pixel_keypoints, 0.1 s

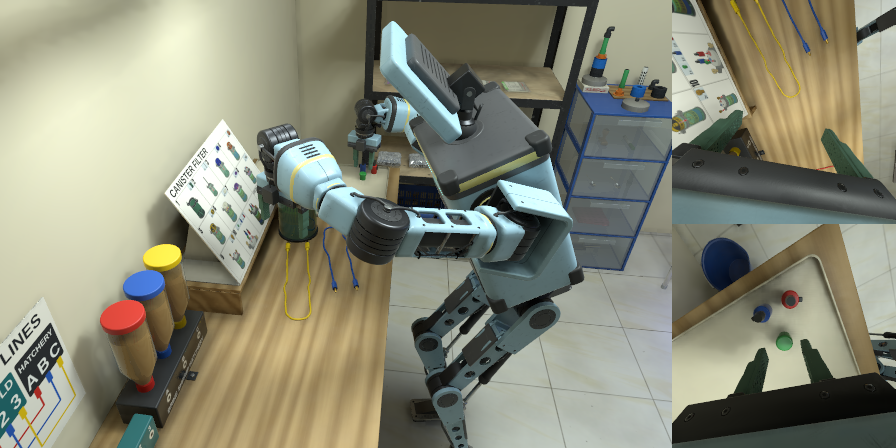R 101 -218 1899, -1 82 58, 92 23 -32, 46. L -122 -2 1212, 0 82 58, 79 36 -51, 110. Base. Camera 977, 0 -82 -57

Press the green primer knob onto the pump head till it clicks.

R527366500518408500535413500 L444431500 B500500500
